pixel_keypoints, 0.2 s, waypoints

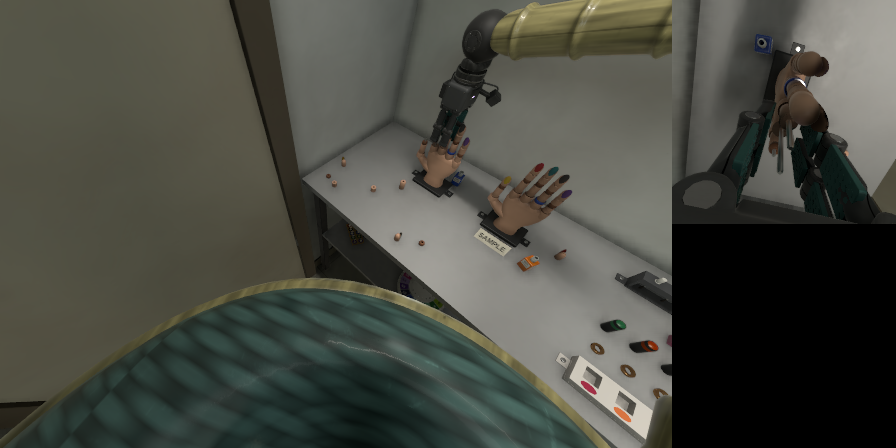R 308 -254 689, 0 56 83, -74 56 -38, 30. Camera 1366, 0 -56 -83

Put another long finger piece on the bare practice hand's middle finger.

R625302500612359502600372497
